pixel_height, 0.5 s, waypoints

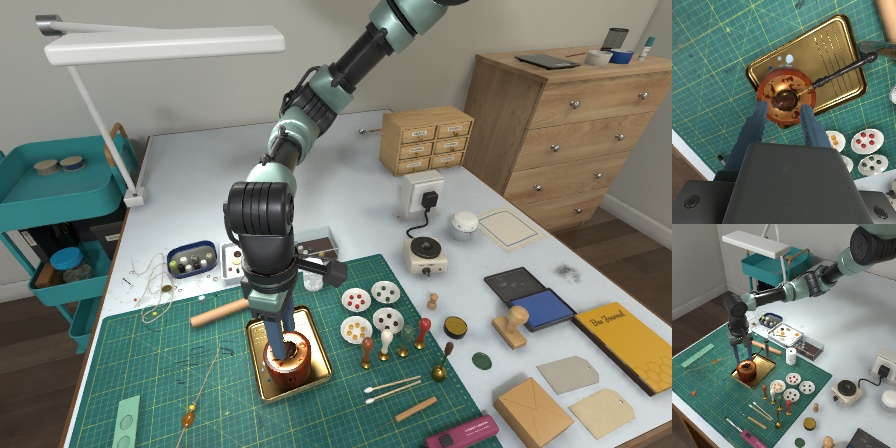R -78 452 288, 1 100 -1, 20 1 98, 36. Camera 554, 0 62 78, 100 0 0

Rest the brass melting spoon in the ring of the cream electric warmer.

R279316115481529488500
